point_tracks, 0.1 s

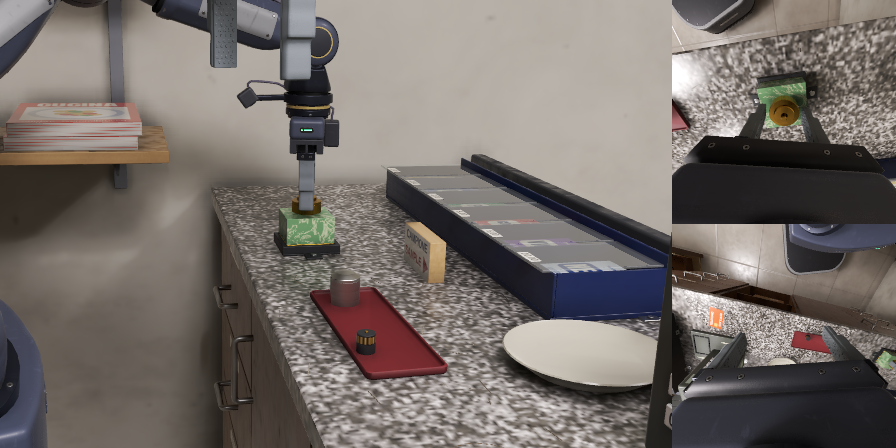R -60 -126 648, -3 97 25, -52 -22 82, 110. L -43 -39 1254, -2 97 25, 0 -25 97, 51. Camera 348, 3 -97 -25
0: (256.6, -113.1, 0.618)
1: (297.7, 62.4, 0.595)
2: (220.2, 51.2, 0.701)
10: (307.0, 114.1, 1.224)
11: (306.4, 191.2, 1.288)
12: (304.9, 201.8, 1.219)

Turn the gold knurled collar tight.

0: (256.4, -113.0, 0.619)
1: (297.7, 62.4, 0.595)
2: (220.2, 51.2, 0.702)
10: (307.3, 114.1, 1.224)
11: (295.4, 191.4, 1.284)
12: (316.5, 201.4, 1.224)
